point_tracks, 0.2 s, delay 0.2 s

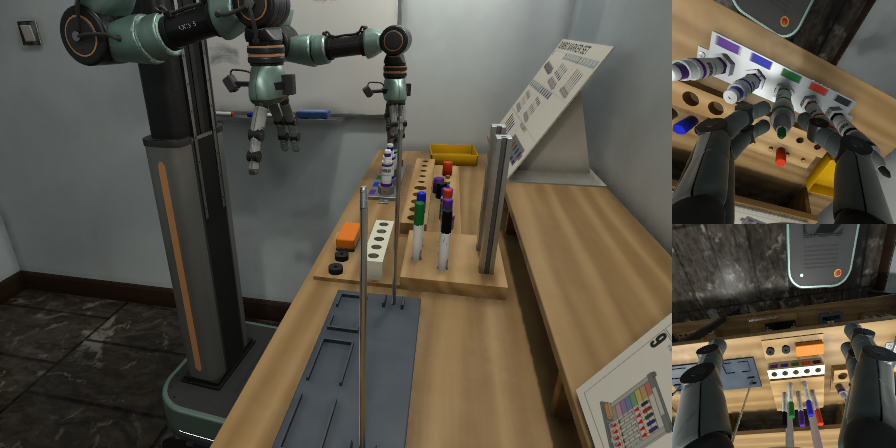R -109 -123 779, 2 91 41, 31 -39 87, 126, tips 0 -75 146, 12 74 147, -12 74 147. L 151 -236 1188, 2 91 40, -15 -40 91, 30, tips 0 24 146, 12 -23 147, -12 -23 147. Base. Camera 1201, -2 -91 -41
0: (267.3, 80.9, 0.730)
1: (253.3, 164.3, 0.716)
2: (289.2, 142.7, 0.842)
3: (0.000, -0.075, 0.146)
4: (0.012, 0.074, 0.147)
5: (-0.012, 0.074, 0.147)
10: (393.5, 87.7, 1.139)
11: (389.4, 132.5, 1.210)
12: (394.3, 136.5, 1.165)
13: (0.000, 0.024, 0.146)
14: (0.012, -0.023, 0.147)
15: (-0.012, -0.023, 0.147)
base: (0.000, 0.000, 0.000)

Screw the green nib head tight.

0: (267.2, 80.9, 0.730)
1: (253.2, 164.3, 0.716)
2: (289.2, 142.8, 0.842)
10: (393.4, 87.8, 1.138)
11: (382.9, 133.7, 1.198)
12: (400.4, 135.5, 1.176)
